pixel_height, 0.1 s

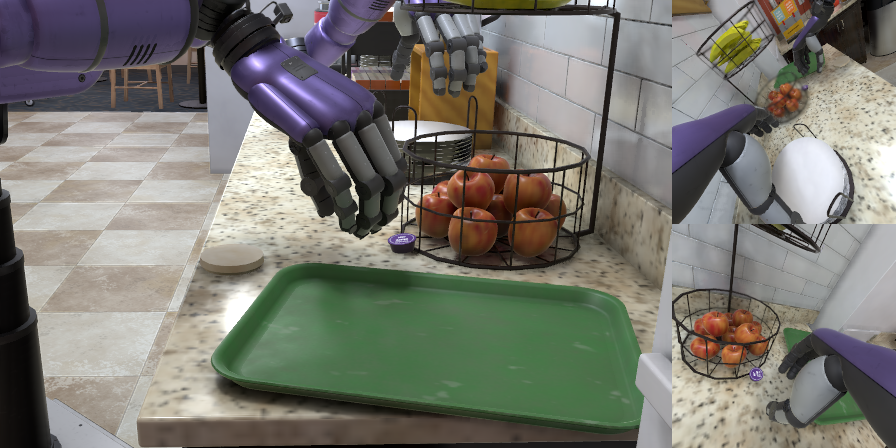R 26 302 993, 20 97 14, 77 -7 -63, 71, tips 26 33 218, 37 130 219, 7 130 219, -22 131 213, -48 135 191. L 168 206 1508, 1 100 -1, -29 2 96, 168, tips 25 43 201, 37 -206 201, 7 -207 202, -22 -208 196, -49 -203 164. Camera 382, 0 32 95, 100 -1 0

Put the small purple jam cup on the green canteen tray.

R356205078503515498499t500500500i500500500m500499500r500500500l499500500 L418084176500500500500t501500500i500500500m500500500r500500500l500499499
